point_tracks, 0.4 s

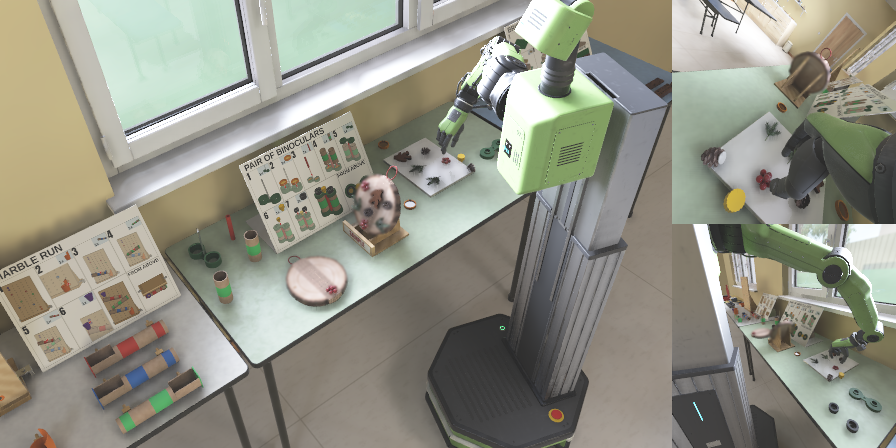R 387 -263 2230, -5 68 73, -68 51 -52, 23, tips 15 21 125, 15 73 125, 7 44 74, -10 40 66. Base. Camera 1480, -6 -71 -70
0: (454.2, 118.4, 2.143)
1: (451.4, 143.6, 2.241)
2: (444.0, 149.2, 2.219)
3: (0.015, 0.021, 0.125)
4: (0.015, 0.073, 0.125)
5: (0.007, 0.044, 0.074)
6: (-0.010, 0.040, 0.066)
base: (0.000, 0.000, 0.000)

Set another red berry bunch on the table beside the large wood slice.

0: (452.9, 131.6, 2.165)
1: (450.9, 154.0, 2.269)
2: (441.7, 159.3, 2.251)
3: (0.015, 0.020, 0.125)
4: (0.015, 0.074, 0.125)
